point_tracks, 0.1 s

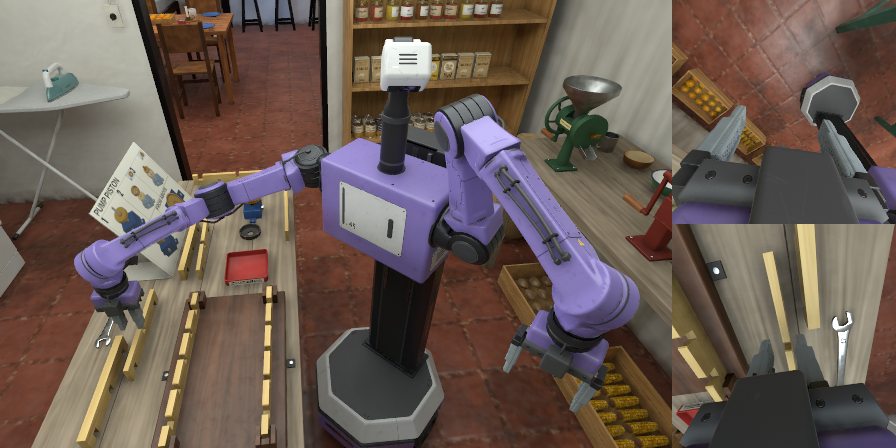R -508 245 993, 1 78 62, -99 8 -8, 30. L 333 253 644, 0 79 62, -77 -39 51, 94. Base. Camera 898, 0 -78 -62
0: (113.6, 288.4, 0.919)
1: (141.1, 320.4, 0.996)
2: (120.1, 322.4, 0.991)
10: (568.3, 334.2, 0.570)
11: (506.9, 359.8, 0.673)
12: (579.8, 401.8, 0.615)
base: (0.000, 0.000, 0.000)

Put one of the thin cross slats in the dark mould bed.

0: (115.1, 291.0, 0.924)
1: (141.9, 322.7, 1.001)
2: (120.9, 324.6, 0.996)
10: (568.6, 334.2, 0.570)
11: (507.2, 359.8, 0.673)
12: (580.1, 401.8, 0.616)
